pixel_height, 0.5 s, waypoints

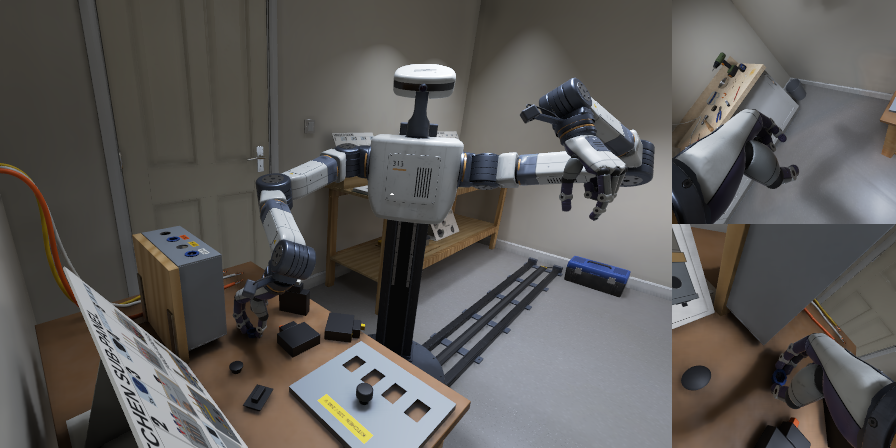R -170 479 653, 0 100 0, -85 0 52, 21, tips 15 27 124, 24 63 125, 6 63 125, -10 41 59, -21 41 53. L 479 158 624, 0 100 0, -27 0 96, 26, tips 15 -19 125, 15 -75 125, 6 -43 74, -10 -40 66, -22 -39 59. Base. Camera 497, 1 32 95, 100 -4 0

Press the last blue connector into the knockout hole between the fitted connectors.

R249301087500500500485t501506498i499497499m501497499r500500500l500500500 L580208339500501499501t500500500i500500500m500500500r500500500l500500500
